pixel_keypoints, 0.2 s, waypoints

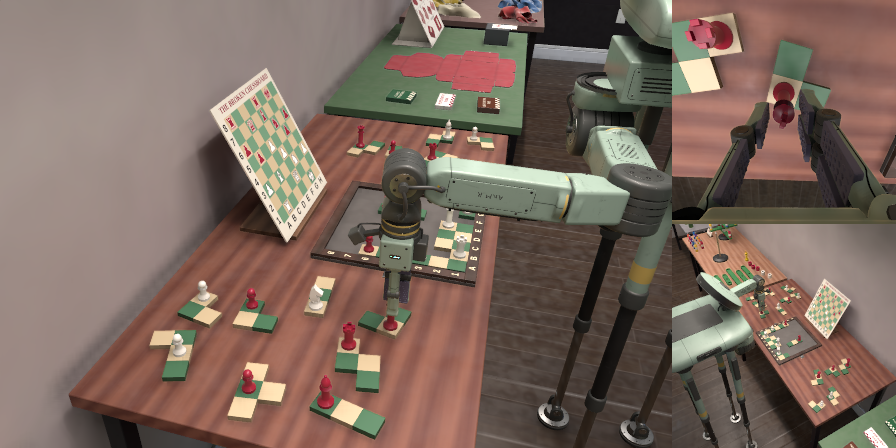R 104 134 1035, -1 85 53, 24 -51 83, 29. Base. Camera 731, 1 -85 -53

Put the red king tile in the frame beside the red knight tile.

R562531502555626505559603500 B500500500
